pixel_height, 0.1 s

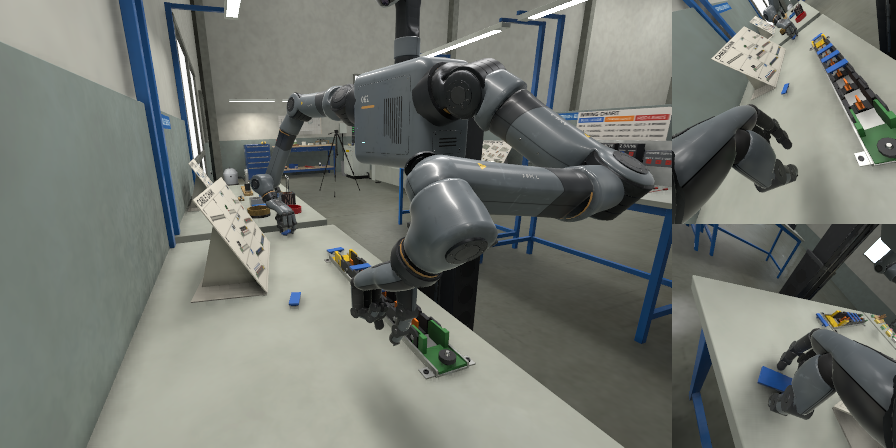R -218 390 1313, 1 100 0, 83 -1 -56, 22, tips 17 19 123, 26 71 125, 6 44 75, -13 41 66. L 65 290 438, -3 100 3, 62 4 -78, 12, tips 17 -26 123, 25 -66 125, 6 -44 75, -13 -40 67. Base. Camera 410, -1 27 96, 100 3 0

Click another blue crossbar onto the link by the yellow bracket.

R285230018500500500494t500504500i499495500m500500500r500500500 L384327120500500500501t500500500i500500500m500500500r500501499 B500500500
